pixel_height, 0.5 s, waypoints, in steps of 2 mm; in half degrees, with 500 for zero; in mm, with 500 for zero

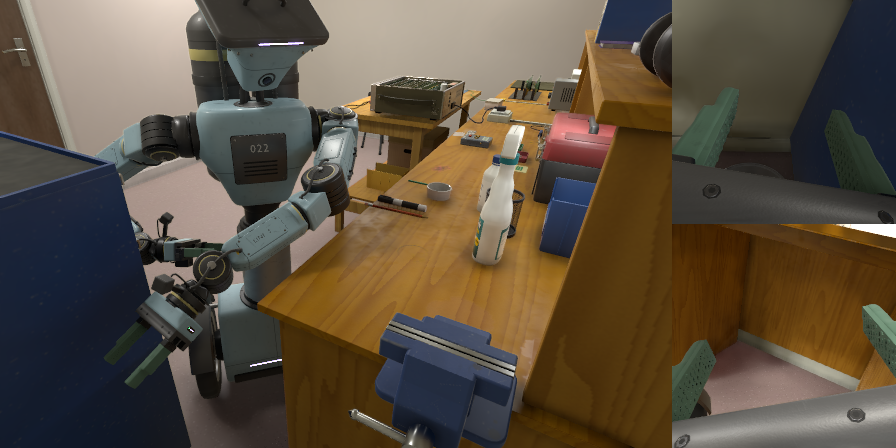R -299 540 861, 100 -4 -7, -8 -42 -90, 110. L -343 514 453, -57 42 -70, -77 1 64, 66. Camera 1209, 1 47 88, 100 -1 0

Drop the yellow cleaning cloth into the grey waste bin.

R218249334 L125331380500500500500
